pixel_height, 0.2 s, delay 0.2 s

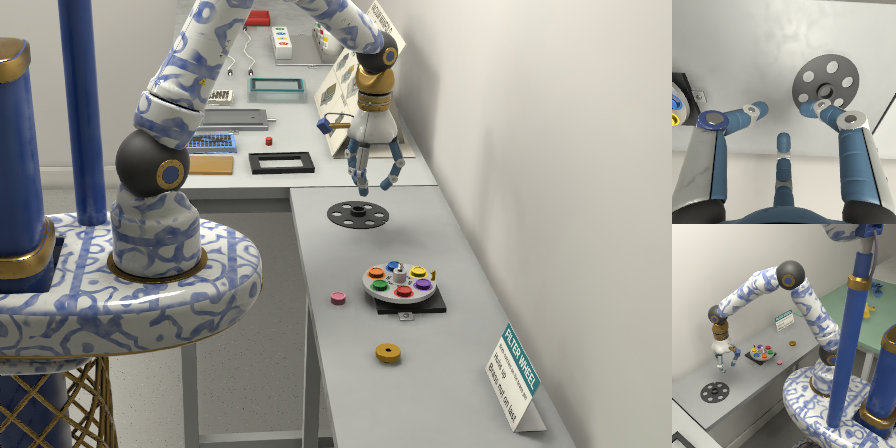R 90 714 1633, 0 100 -1, 35 1 94, 42, tips 0 -29 147, 25 14 146, -25 14 146. Base. Camera 817, 2 44 90, 100 -4 0

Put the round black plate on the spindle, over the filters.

R359172094501499500499t500500500i500500500m501500500 B500500500
